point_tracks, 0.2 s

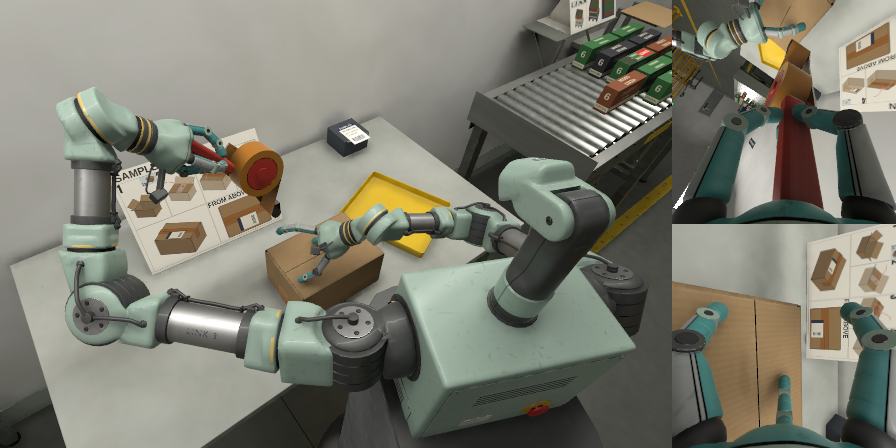R -90 66 1072, -77 28 57, -9 -94 34, 133, tips 0 -75 147, 65 38 147, -63 38 147. L -228 -120 812, 55 14 83, -77 46 43, 14, tips 0 19 144, 8 -5 144, -14 -9 145. Base. Camera 1015, 6 -67 -74
0: (336.0, 236.8, 1.003)
1: (301.4, 278.3, 1.046)
2: (298.0, 220.9, 1.097)
3: (0.000, -0.075, 0.147)
4: (0.065, 0.038, 0.147)
5: (-0.063, 0.038, 0.147)
10: (162.4, 142.8, 0.713)
11: (211.6, 165.7, 0.820)
12: (223.2, 156.3, 0.805)
13: (0.000, 0.019, 0.144)
14: (0.008, -0.005, 0.144)
15: (-0.014, -0.009, 0.145)
base: (0.000, 0.000, 0.000)

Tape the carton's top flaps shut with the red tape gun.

0: (336.2, 239.0, 1.009)
1: (302.1, 282.3, 1.050)
2: (298.1, 221.9, 1.106)
3: (0.000, -0.081, 0.145)
5: (-0.074, 0.032, 0.145)
10: (203.1, 117.5, 0.729)
11: (246.7, 142.6, 0.834)
12: (253.9, 137.0, 0.826)
13: (-0.002, -0.001, 0.134)
14: (0.003, -0.003, 0.142)
15: (0.009, 0.016, 0.122)
